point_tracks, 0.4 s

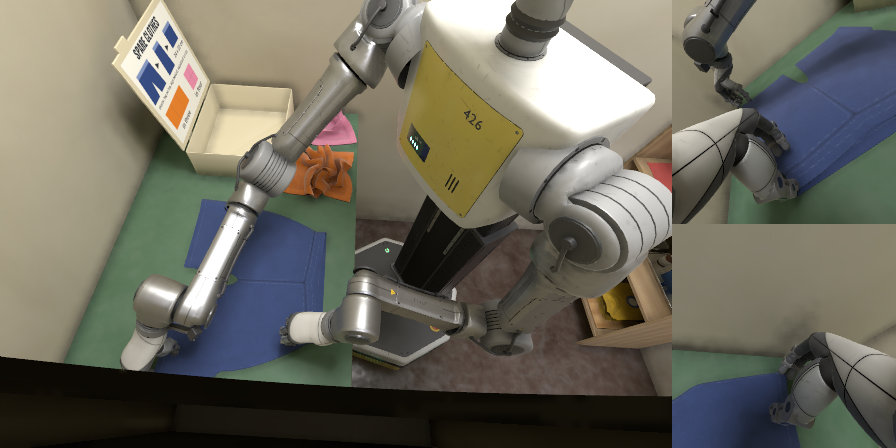R -401 324 763, -3 49 87, -62 67 -41, 45, tips 14 20 134, 25 81 135, 6 82 135, -11 82 131. L -69 264 808, -3 50 87, 100 6 0, 45, tips 14 -20 134, 25 -81 135, 6 -81 135, -11 -82 131. Base. Camera 1654, 3 -50 -87
0: (137.2, 355.2, 0.659)
1: (173.9, 351.0, 0.776)
2: (150.6, 374.6, 0.750)
3: (0.014, 0.020, 0.134)
4: (0.025, 0.081, 0.135)
5: (0.006, 0.082, 0.135)
6: (-0.011, 0.082, 0.131)
10: (304.6, 318.4, 0.704)
11: (320.0, 331.3, 0.808)
12: (293.7, 329.6, 0.808)
13: (0.014, -0.020, 0.134)
14: (0.025, -0.081, 0.135)
15: (0.006, -0.081, 0.135)
16: (-0.011, -0.082, 0.131)
base: (0.000, 0.000, 0.000)

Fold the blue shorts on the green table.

0: (141.3, 356.9, 0.672)
1: (176.8, 352.5, 0.790)
2: (153.8, 375.9, 0.763)
3: (0.013, 0.020, 0.134)
5: (0.006, 0.082, 0.136)
6: (-0.011, 0.083, 0.131)
10: (304.9, 320.2, 0.719)
11: (320.0, 332.7, 0.823)
12: (294.2, 331.0, 0.823)
13: (0.013, -0.020, 0.134)
14: (0.025, -0.081, 0.136)
15: (0.006, -0.082, 0.135)
16: (-0.011, -0.083, 0.131)
